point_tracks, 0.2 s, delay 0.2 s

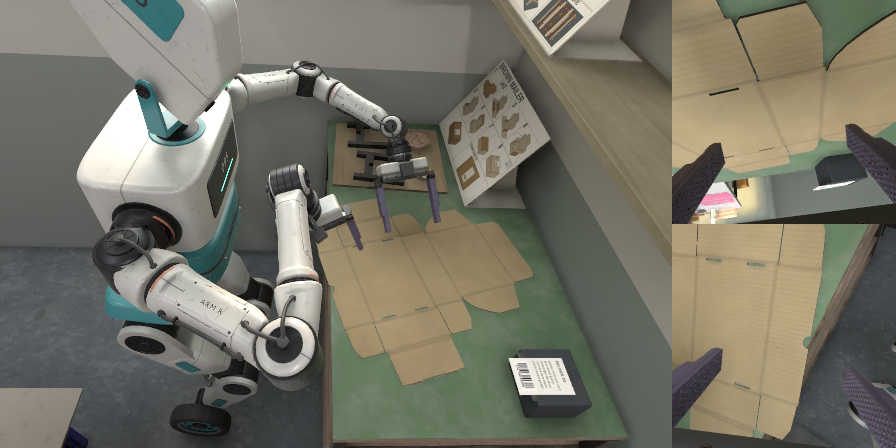R -13 72 947, 27 56 78, -92 40 4, 128. L 204 -2 1114, 19 98 1, 97 -19 17, 128. Base. Camera 897, 6 -66 -75
0: (312.8, 225.5, 0.853)
1: (359.5, 241.8, 0.945)
2: (299.6, 267.7, 0.950)
10: (403.1, 177.8, 1.114)
11: (437.2, 217.0, 1.127)
12: (385.2, 227.4, 1.102)
base: (0.000, 0.000, 0.000)

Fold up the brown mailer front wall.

0: (310.1, 221.5, 0.940)
1: (343.9, 240.6, 1.033)
2: (307.1, 256.7, 1.036)
10: (401.7, 187.4, 1.141)
11: (435.1, 225.6, 1.154)
12: (384.2, 235.9, 1.129)
